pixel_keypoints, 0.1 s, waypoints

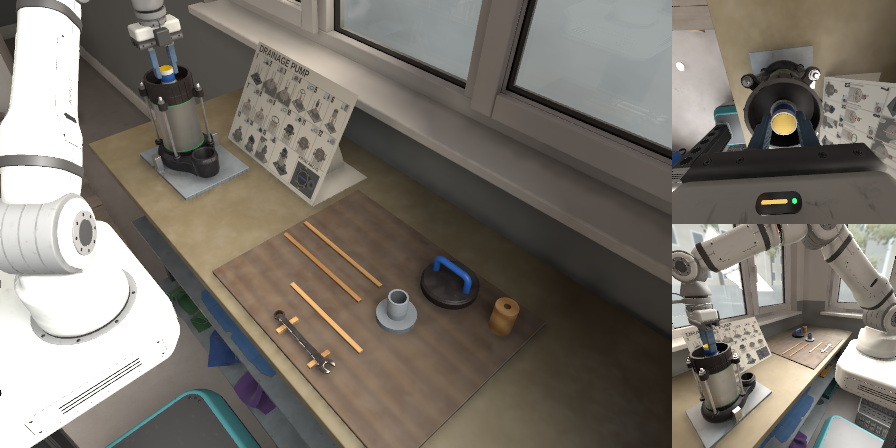R -430 -388 1207, 0 73 69, 75 -45 48, 34. Base. Camera 809, -1 -73 -68

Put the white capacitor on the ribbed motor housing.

R318198500321275502339266499 B500500500
